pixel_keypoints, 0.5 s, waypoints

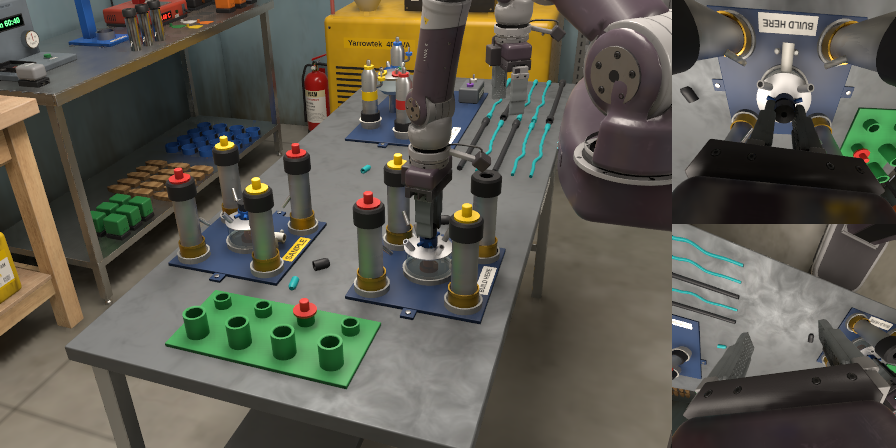R 350 -252 1342, 6 87 49, 13 48 -87, 92. L 165 2 1167, 6 87 49, -49 45 -75, 27. Base. Camera 681, -6 -87 -48

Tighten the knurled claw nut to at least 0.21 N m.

R673226500660302500679328500 L592408501580501516603500484 B499500500
